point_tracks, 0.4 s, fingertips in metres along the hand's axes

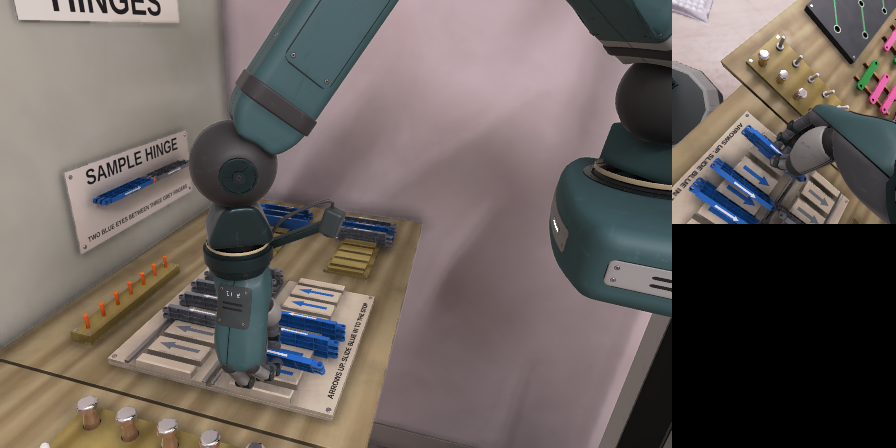R -76 149 516, 13 49 86, -24 86 -46, 4, tips 15 37 125, 24 56 125, 6 56 125. Base. Camera 414, 4 -91 -41
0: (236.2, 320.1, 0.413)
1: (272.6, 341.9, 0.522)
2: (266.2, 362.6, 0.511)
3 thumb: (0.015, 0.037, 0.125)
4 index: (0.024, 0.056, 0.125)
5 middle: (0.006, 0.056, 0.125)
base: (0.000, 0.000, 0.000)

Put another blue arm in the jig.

0: (250.1, 322.0, 0.434)
1: (279.4, 343.8, 0.542)
2: (274.8, 360.4, 0.533)
3 thumb: (0.015, 0.042, 0.123)
4 index: (0.023, 0.054, 0.124)
5 middle: (0.006, 0.053, 0.124)
